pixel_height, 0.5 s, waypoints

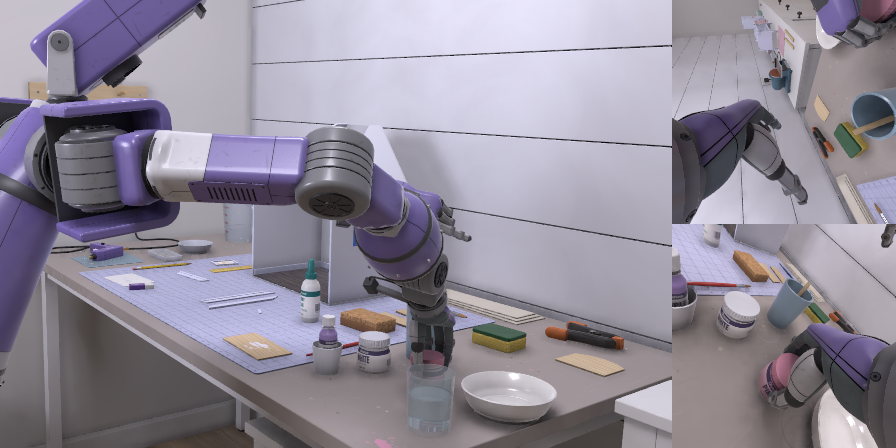R 165 443 1257, 0 100 0, 39 0 92, 52, tips 15 12 124, 21 78 125, 4 79 125, -12 74 122. L 208 241 1452, 57 51 64, -75 0 67, 71, tips 15 12 123, 15 -104 124, 7 -44 74, -10 -40 66. Camera 482, 0 16 99, 100 -3 0

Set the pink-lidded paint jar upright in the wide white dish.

R428355061500503500485t501521497i500487498m500492499r500498500 L440232242500500500501t500499500i500498500m500500500r500500500
